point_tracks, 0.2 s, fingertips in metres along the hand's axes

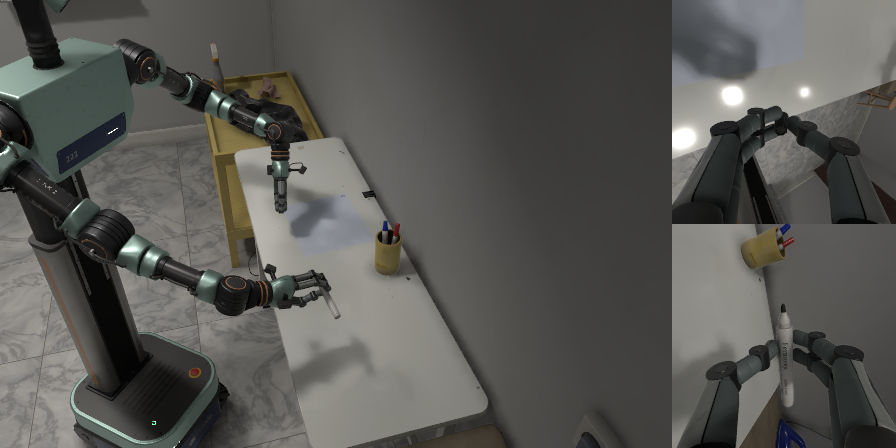R -36 162 1408, 84 0 54, 37 -73 -57, 10, tips 0 -13 145, 12 15 146, -12 15 146. L -174 -54 1806, 1 99 15, 15 14 -98, 5, tips 0 11 145, 12 -10 146, -12 -11 147. Camera 2046, 0 -78 -62
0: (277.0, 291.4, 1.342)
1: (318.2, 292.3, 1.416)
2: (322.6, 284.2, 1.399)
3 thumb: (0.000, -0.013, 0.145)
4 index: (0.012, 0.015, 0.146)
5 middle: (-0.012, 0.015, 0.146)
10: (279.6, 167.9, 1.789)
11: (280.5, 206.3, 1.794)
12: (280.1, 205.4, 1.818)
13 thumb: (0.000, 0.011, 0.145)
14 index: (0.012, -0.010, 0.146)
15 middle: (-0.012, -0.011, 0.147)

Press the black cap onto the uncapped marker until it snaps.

0: (276.9, 291.3, 1.342)
1: (318.9, 290.9, 1.413)
2: (321.8, 285.5, 1.402)
3 thumb: (0.000, 0.010, 0.133)
4 index: (0.012, -0.005, 0.138)
5 middle: (-0.012, -0.005, 0.138)
10: (282.1, 173.2, 1.758)
11: (284.2, 211.9, 1.749)
12: (283.3, 212.1, 1.769)
13 thumb: (0.000, 0.003, 0.142)
14 index: (0.012, -0.005, 0.144)
15 middle: (-0.012, -0.004, 0.144)
